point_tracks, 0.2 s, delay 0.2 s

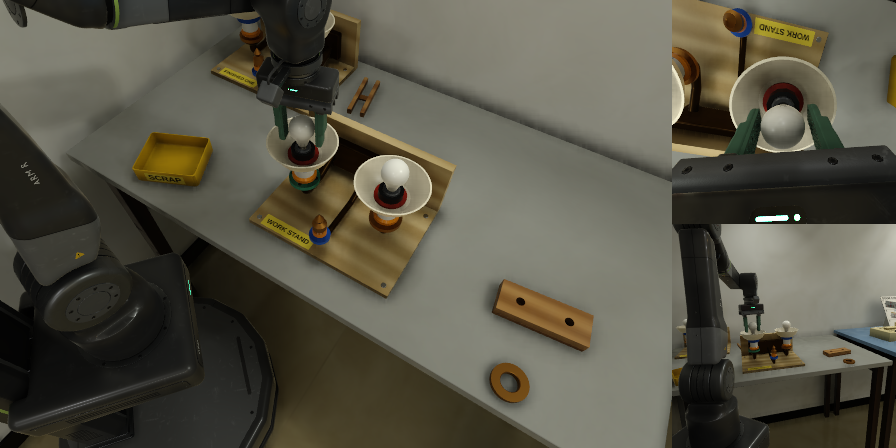R -57 -147 678, -2 56 83, -97 -22 13, 51. Camera 661, 2 -56 -83
0: (296.6, 70.3, 0.579)
1: (321.5, 137.8, 0.673)
2: (280.0, 129.3, 0.682)

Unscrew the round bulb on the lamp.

0: (297.3, 71.0, 0.579)
1: (316.6, 140.3, 0.671)
2: (286.2, 127.8, 0.686)
